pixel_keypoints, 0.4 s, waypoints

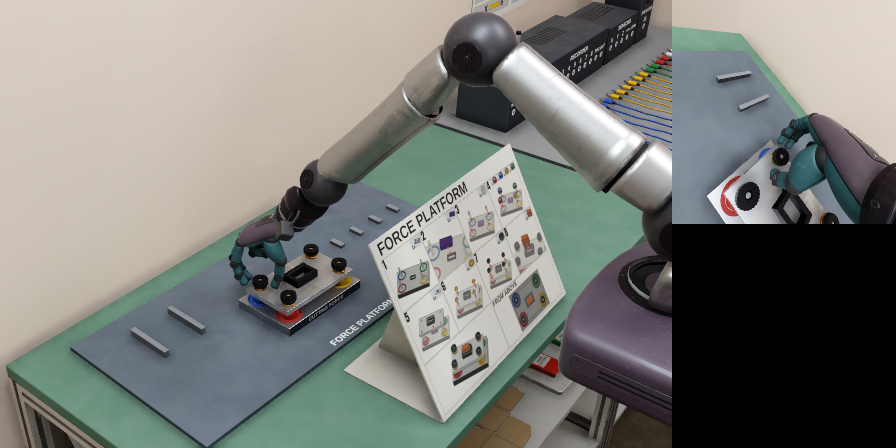R -133 96 1506, -1 85 53, -95 -18 27, 39, tips 14 20 124, 24 74 125, 6 74 125, -10 41 63, -22 40 57. Base. Camera 951, 1 -85 -53

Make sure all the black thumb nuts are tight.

R422482492439574494410567491t500500500i500501500m500500500r500500502l500500502 B500500500
